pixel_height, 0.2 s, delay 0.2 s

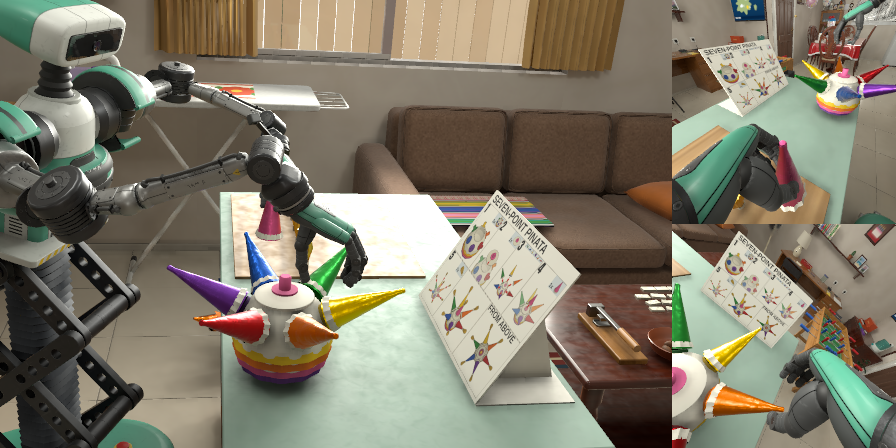R 20 529 1092, 0 100 0, 98 0 20, 50, tips 15 14 125, 21 79 126, 4 80 125, -13 80 122, -28 82 109. L -105 640 1675, -31 82 -49, -84 0 54, 27, tips 16 -22 124, 21 -62 125, 4 -65 125, -13 -58 122, -28 -90 109. Base. Camera 801, 3 37 93, 100 -7 0

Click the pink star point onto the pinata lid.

R325273272500500500499t500500500i500500500m500500500r500500500l500500500 L281205202500508499485t500484496i500510497m501506498r500500500l501501500
